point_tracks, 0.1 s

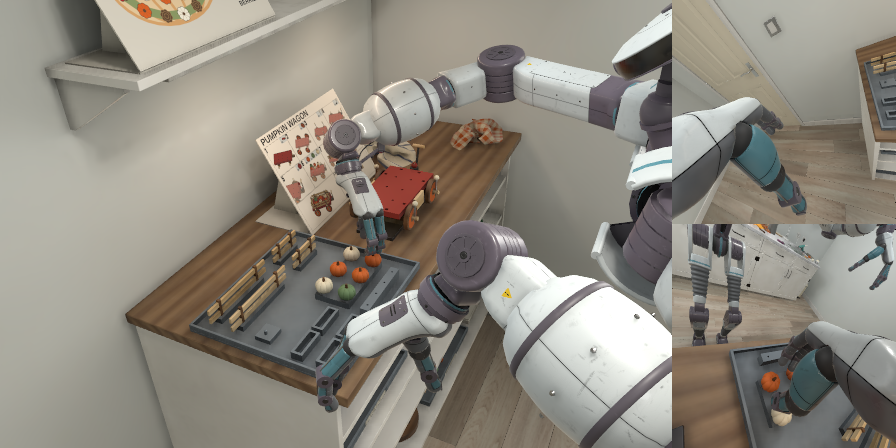R 80 39 1445, 6 85 53, 28 49 -82, 50, tips 21 23 153, 33 93 154, 9 93 154. L 64 224 820, 5 84 53, 100 -8 4, 119, tips 21 14 152, 30 -130 154, 6 -130 154. Base. Camera 897, -6 -85 -53
0: (366.3, 195.8, 1.382)
1: (363.1, 231.6, 1.474)
2: (372.5, 246.5, 1.416)
3: (0.021, 0.023, 0.153)
4: (0.033, 0.093, 0.154)
5: (0.009, 0.093, 0.154)
10: (380.4, 319.5, 0.756)
11: (431.0, 380.6, 0.823)
12: (331.0, 390.3, 0.817)
13: (0.021, 0.014, 0.152)
14: (0.030, -0.130, 0.154)
15: (0.006, -0.130, 0.154)
base: (0.000, 0.000, 0.000)

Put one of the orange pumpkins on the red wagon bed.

0: (367.1, 197.2, 1.383)
1: (363.8, 233.0, 1.475)
2: (373.2, 247.7, 1.418)
3: (0.022, 0.024, 0.153)
4: (0.034, 0.093, 0.154)
5: (0.009, 0.093, 0.155)
10: (380.3, 319.8, 0.755)
11: (431.0, 380.9, 0.822)
12: (330.9, 390.6, 0.817)
